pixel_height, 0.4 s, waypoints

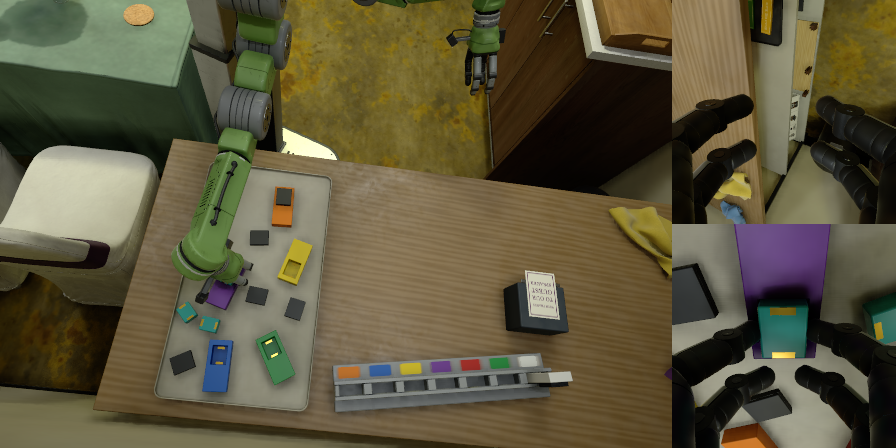R -160 939 255, 6 98 17, -94 0 34, 28, tips 18 -22 146, 18 22 146, -18 15 145, -18 -15 144. L 458 792 736, 20 88 -43, 8 43 90, 42, tips 19 29 147, 18 -29 147, -18 -28 147, -18 29 147. Base. Camera 981, 9 92 37, 100 -10 0

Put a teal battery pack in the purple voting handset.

R231267042501500500504t500497500i500502500m500506501r500494501 L477084190500500500501t500500500i500500500m500500500r500500500
